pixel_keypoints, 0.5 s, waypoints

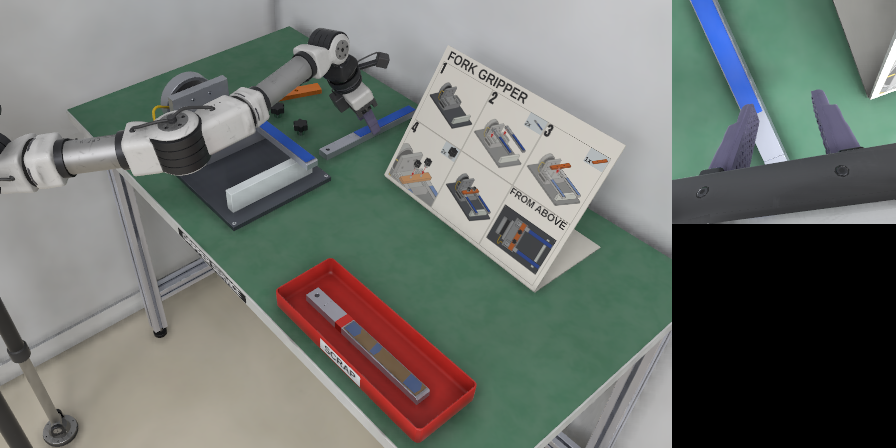R 69 -224 1534, 37 53 76, 46 60 -65, 50. Base. Camera 949, 0 -73 -68

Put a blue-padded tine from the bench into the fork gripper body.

R514288536520328536541349541 B500500500
